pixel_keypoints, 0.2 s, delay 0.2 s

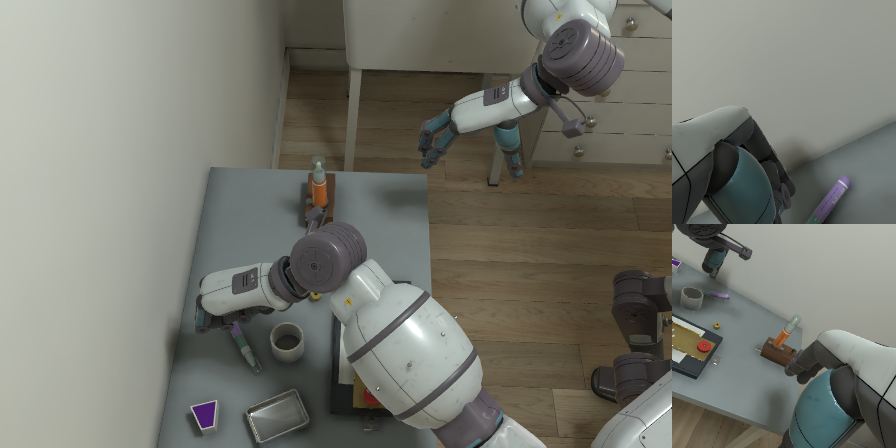R 220 -99 1153, 0 59 81, -98 -16 12, 119, tips 21 -14 152, 30 130 154, 6 130 155. L -168 156 1098, -20 60 77, 97 3 22, 0, tips 30 -55 100, 26 -59 153, 8 -55 93. Base. Camera 1054, 0 -59 -81

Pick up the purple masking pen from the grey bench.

R646329500676418500591398500t500500500 L390577505403635508391641507t500500500i500501500m500500500 B500500500
